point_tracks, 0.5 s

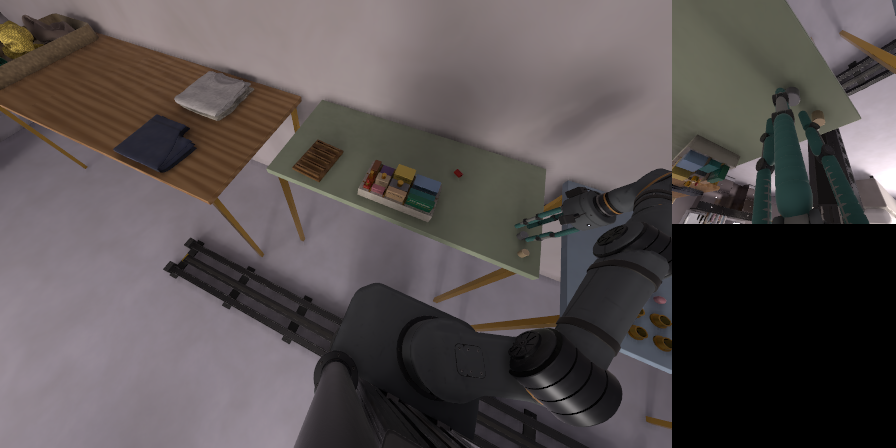R 670 21 784, -24 34 91, 87 50 4, 49. Base. Camera 754, 0 -46 -89
0: (567.0, 216.3, 0.675)
1: (518.3, 224.0, 0.782)
2: (534.6, 233.8, 0.785)
base: (0.000, 0.000, 0.000)

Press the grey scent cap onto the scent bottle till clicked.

0: (562.6, 218.6, 0.688)
1: (515.4, 226.1, 0.796)
2: (531.6, 235.7, 0.798)
